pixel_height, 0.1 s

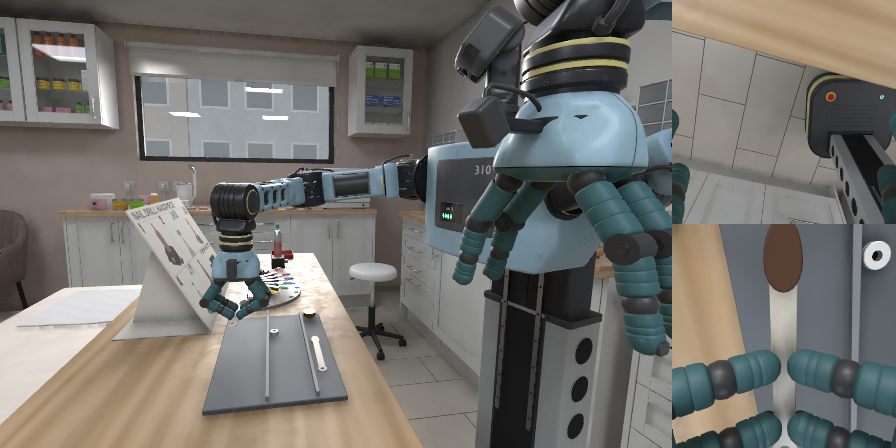R -182 268 634, -1 100 -1, 100 1 8, 2, tips 19 -9 109, 19 9 109, -19 9 109, -19 -9 109. L 157 80 249, 0 100 0, -42 0 91, 112, tips 19 66 131, 19 -66 131, -19 -66 131, -19 66 131. Base. Camera 336, 0 13 99, 100 -1 0

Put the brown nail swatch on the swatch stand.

R247296082501510499498t500503498i500497497m500496497r500505497 L550289256 B500500500
